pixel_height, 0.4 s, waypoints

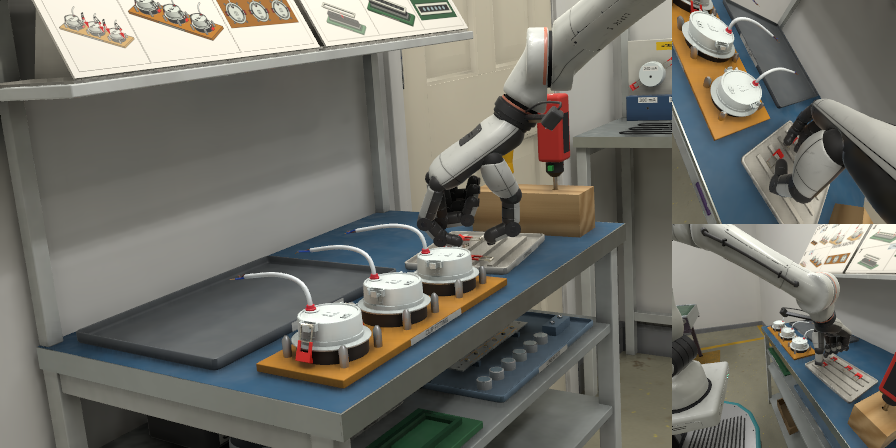R 173 342 1309, 7 99 13, -99 6 11, 16, tips 24 40 154, 24 92 156, 9 62 105, -14 58 94, -30 55 85. Base. Camera 372, -2 22 98, 100 9 0

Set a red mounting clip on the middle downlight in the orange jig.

R471245030493466500497t500502500i500500500m500500500r500500499l500500499 B500500500
